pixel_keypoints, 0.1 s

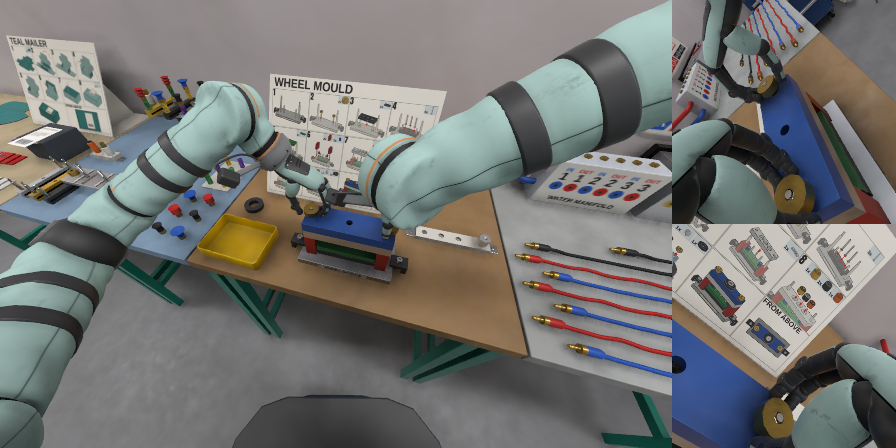R 100 5 410, 0 65 76, 45 -67 58, 30, tips 14 19 104, 21 61 105, 6 62 105. L -49 -28 439, 0 64 77, -100 -3 2, 30, tips 15 -18 104, 20 -60 105, 5 -61 105. Base. Head 1 39. Camera 1303, 0 -64 -77

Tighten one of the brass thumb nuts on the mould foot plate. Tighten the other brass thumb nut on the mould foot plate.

R570422499556521492551486509t500498500i500501500m500501500 L468397499462484481488471517t498502500i500498500m500499500 B500500500 E501500
